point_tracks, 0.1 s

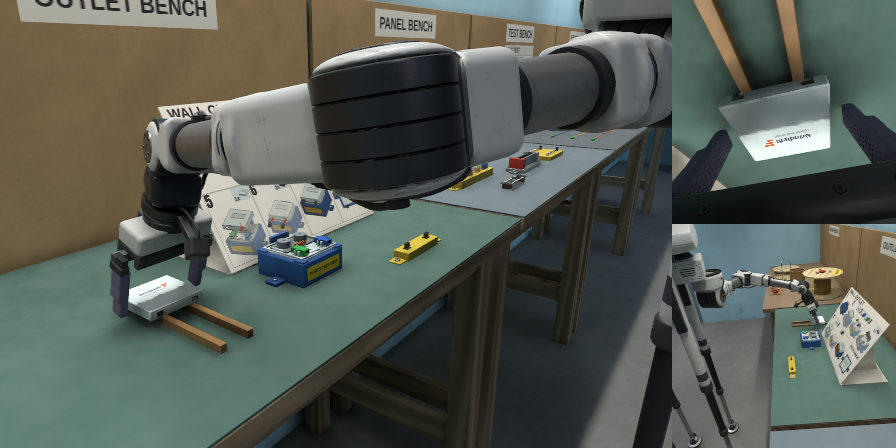R -248 94 718, -26 83 49, -61 26 -75, 110. Base. Camera 1139, -1 -95 -31
0: (167.5, 218.4, 0.659)
1: (196.3, 274.1, 0.767)
2: (116.1, 306.8, 0.669)
base: (0.000, 0.000, 0.000)

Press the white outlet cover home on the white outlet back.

0: (167.7, 218.6, 0.659)
1: (185.4, 278.7, 0.752)
2: (130.0, 301.3, 0.684)
